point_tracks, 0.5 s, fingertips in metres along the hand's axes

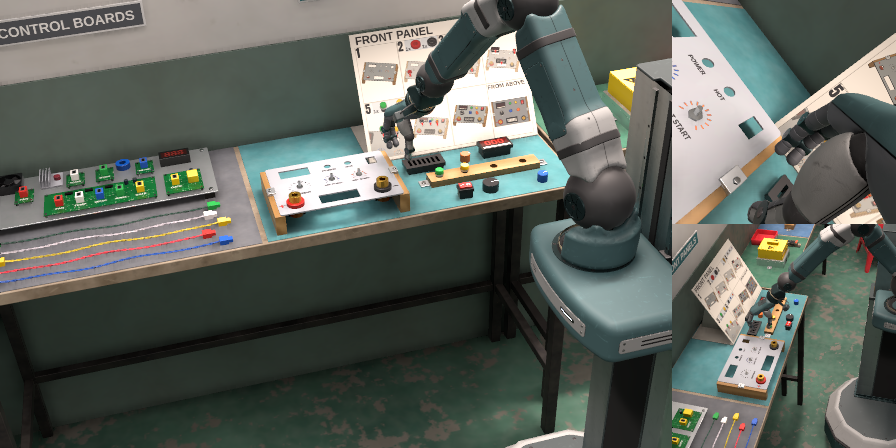R 141 -166 2055, 6 83 56, -50 -46 74, 50, tips 15 15 124, 21 80 126, 4 80 125. Base. Camera 1117, -6 -83 -56
0: (397.7, 98.4, 1.988)
1: (407.5, 154.0, 2.030)
2: (390.3, 141.2, 2.081)
3 thumb: (0.015, 0.015, 0.124)
4 index: (0.021, 0.080, 0.126)
5 middle: (0.004, 0.080, 0.125)
base: (0.000, 0.000, 0.000)

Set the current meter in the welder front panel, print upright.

0: (447.6, 82.1, 2.039)
1: (453.5, 137.5, 2.077)
2: (441.1, 123.8, 2.134)
3 thumb: (0.015, 0.014, 0.125)
5 middle: (0.004, 0.080, 0.126)
